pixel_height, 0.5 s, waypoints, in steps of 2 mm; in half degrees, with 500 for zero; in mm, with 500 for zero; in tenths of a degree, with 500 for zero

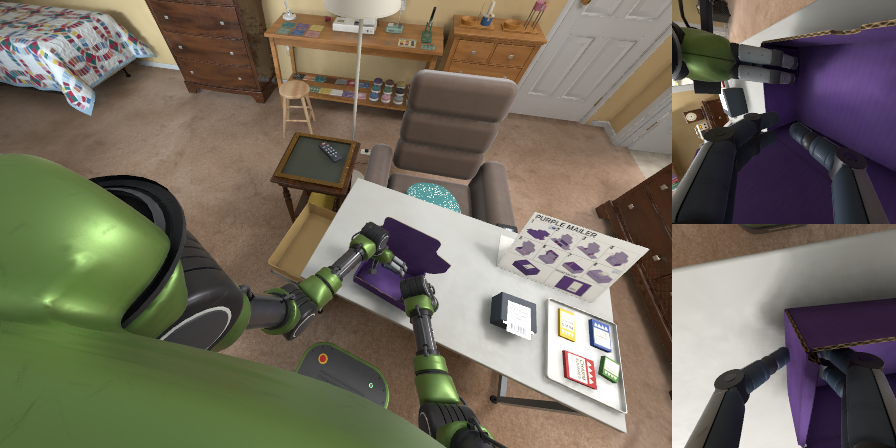R 299 961 254, -1 97 24, -86 -13 49, 10, tips 0 -1 142, 12 28 146, -12 26 146. L 238 879 347, 68 66 -32, -51 74 44, 12, tips 0 15 145, 12 -14 147, -12 -14 146. Base. Camera 1713, 0 84 54, 100 0 0

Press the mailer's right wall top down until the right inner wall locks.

R412302376500500500490t500513493i500483495m500484495 L424284414492502477501t500501500i500500500m500500500 B500500500
